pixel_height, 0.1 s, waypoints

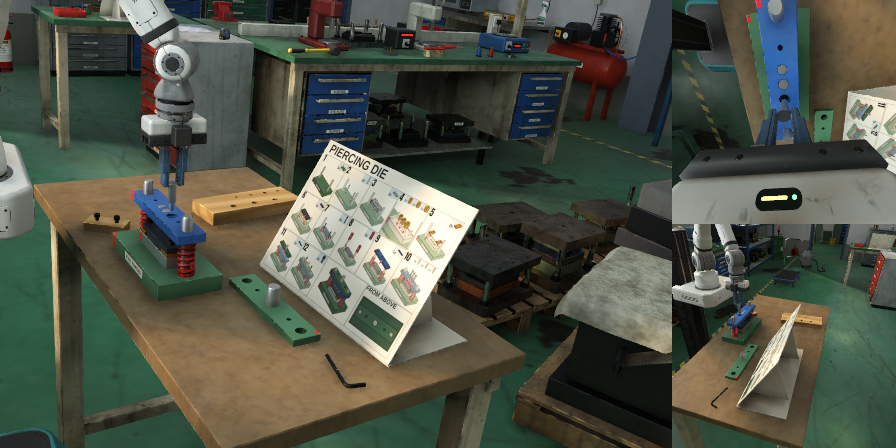R -259 454 1282, -1 100 1, 83 0 56, 19. Base. Camera 652, 4 37 93, 99 -11 0

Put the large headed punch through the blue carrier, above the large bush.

R171180193500500500482 B500500500
